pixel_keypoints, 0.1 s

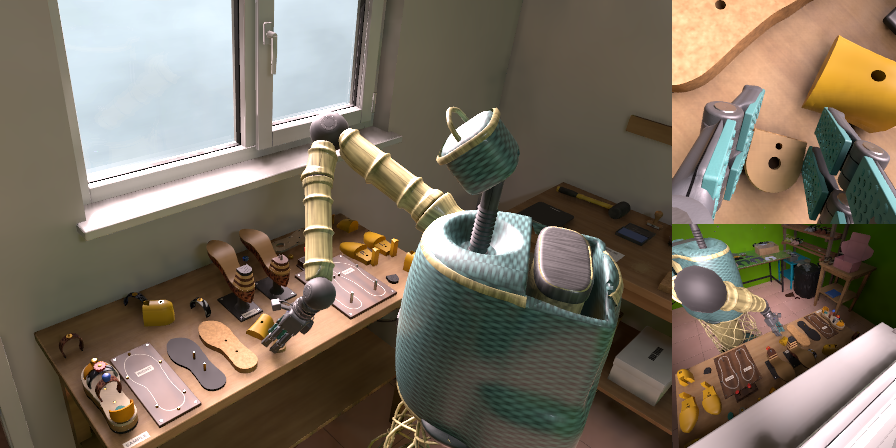R -175 328 1620, -57 62 54, 27 -47 84, 39. Base. Camera 1151, 7 -86 -51

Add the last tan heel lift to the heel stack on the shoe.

R461624491436666494442651489
